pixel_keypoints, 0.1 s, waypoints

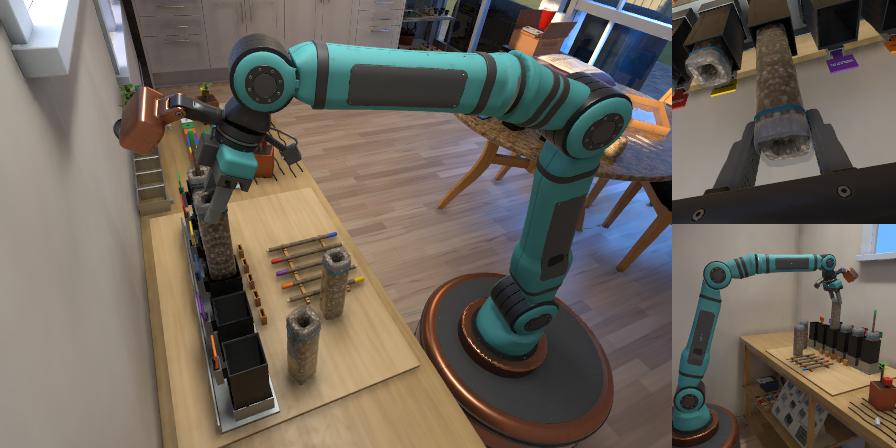R -199 -29 609, -46 76 47, 37 64 -67, 42. Camera 1490, 8 -74 -67

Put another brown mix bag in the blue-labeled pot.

R405442593379509579384542590
